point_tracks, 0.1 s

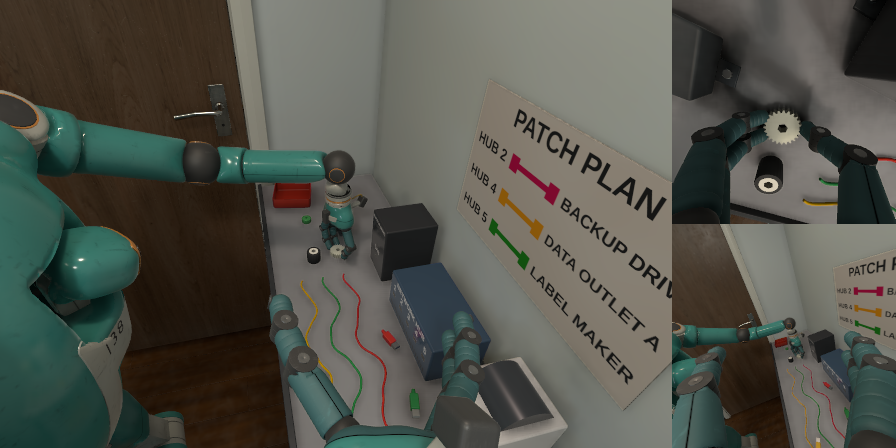R 30 80 295, -4 -56 83, 97 18 17, 126, tips 0 -75 146, 12 74 147, -12 74 147. L 7 62 947, 1 78 62, 56 51 -65, 33, tips 0 25 145, 12 -25 146, -12 -25 146. Base. Camera 1411, 0 -79 -62
0: (402.4, 504.6, 0.196)
1: (281.2, 311.7, 0.283)
2: (457.7, 336.5, 0.308)
3: (0.000, -0.075, 0.146)
4: (0.012, 0.074, 0.147)
5: (-0.012, 0.074, 0.147)
10: (337.6, 209.4, 0.873)
11: (343.7, 253.5, 0.930)
12: (331.9, 241.9, 0.965)
13: (0.000, 0.025, 0.145)
14: (0.012, -0.025, 0.146)
15: (-0.012, -0.025, 0.146)
base: (0.000, 0.000, 0.000)

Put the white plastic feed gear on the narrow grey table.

0: (402.7, 503.9, 0.196)
1: (281.4, 311.2, 0.282)
2: (458.0, 336.0, 0.308)
10: (337.4, 209.4, 0.873)
11: (343.7, 253.5, 0.930)
12: (331.9, 241.9, 0.965)
13: (0.000, 0.026, 0.145)
14: (0.012, -0.026, 0.146)
15: (-0.012, -0.026, 0.146)
